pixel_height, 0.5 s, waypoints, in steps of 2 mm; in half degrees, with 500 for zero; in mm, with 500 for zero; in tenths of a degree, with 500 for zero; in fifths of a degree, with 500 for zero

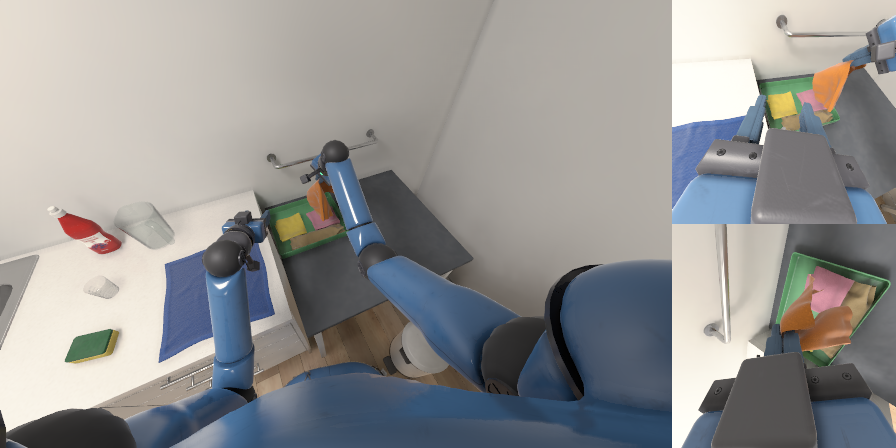R -58 560 653, -25 83 51, 68 52 -51, 6. L -232 504 422, -3 46 89, 100 0 3, 50. Base. Head -10 52. Camera 1631, 0 79 61, 100 0 0

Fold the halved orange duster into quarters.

R326177540491471478499 L256215563500500500500 E498500
